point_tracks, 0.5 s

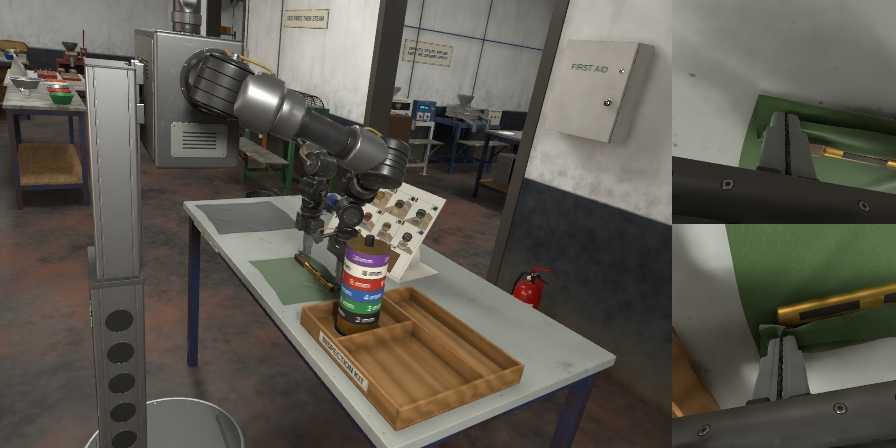R 12 161 1380, -12 93 34, -51 -35 79, 2. L -95 86 1559, -12 94 33, 51 34 -79, 2. Base. Camera 654, 12 -93 -34
0: (344.3, 240.3, 1.339)
1: (341.1, 280.0, 1.371)
2: (337.3, 276.6, 1.388)
10: (309.6, 214.8, 1.519)
11: (307.5, 250.5, 1.550)
12: (304.5, 248.0, 1.567)
base: (0.000, 0.000, 0.000)

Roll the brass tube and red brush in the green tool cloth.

0: (336.0, 240.8, 1.324)
1: (333.0, 281.0, 1.356)
2: (329.1, 277.6, 1.374)
10: (301.0, 213.9, 1.503)
11: (299.0, 249.9, 1.535)
12: (296.0, 247.3, 1.552)
